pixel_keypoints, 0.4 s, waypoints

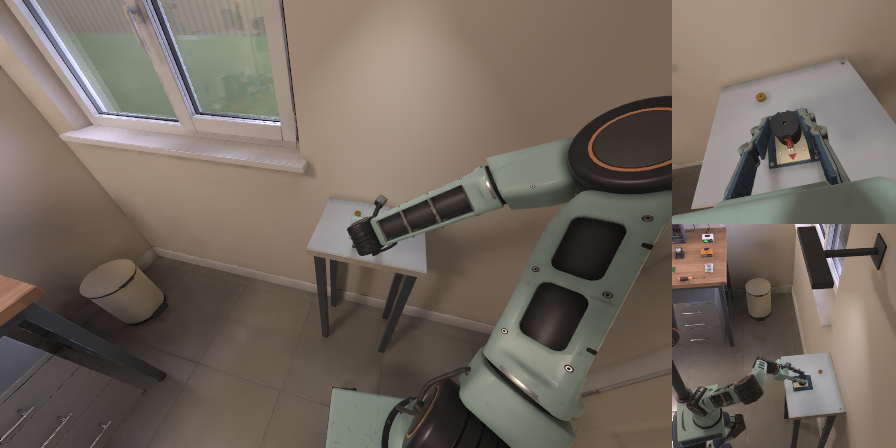R 113 4 745, 17 -7 98, 98 13 -16, 46. Base. Camera 585, 0 -73 -68

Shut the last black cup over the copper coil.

R532509511524501508541505510 B500500500
